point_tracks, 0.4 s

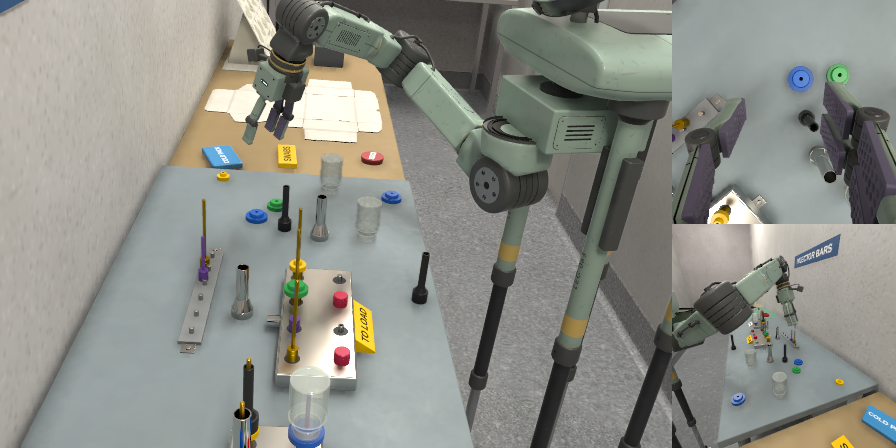R -140 -178 1361, -34 70 63, 64 -32 70, 59. Base. Camera 715, 7 -88 -47
0: (279.9, 77.6, 1.286)
1: (246.9, 134.6, 1.333)
2: (276.3, 125.1, 1.389)
base: (0.000, 0.000, 0.000)

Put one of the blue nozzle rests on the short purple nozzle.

0: (269.9, 107.8, 1.356)
1: (239.3, 158.8, 1.412)
2: (271.9, 151.1, 1.459)
